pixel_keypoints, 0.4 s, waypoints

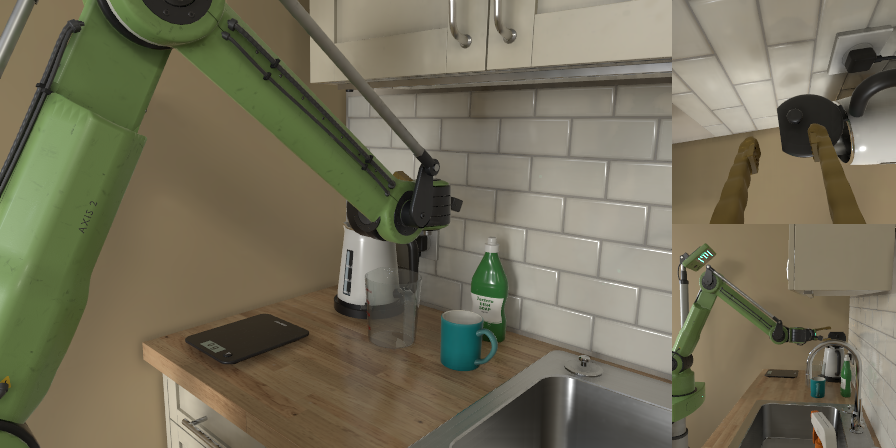R 141 -70 1170, -7 -14 99, 6 99 15, 52. Camera 470, 0 -98 -19

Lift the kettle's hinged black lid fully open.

R565424448553394453555446454
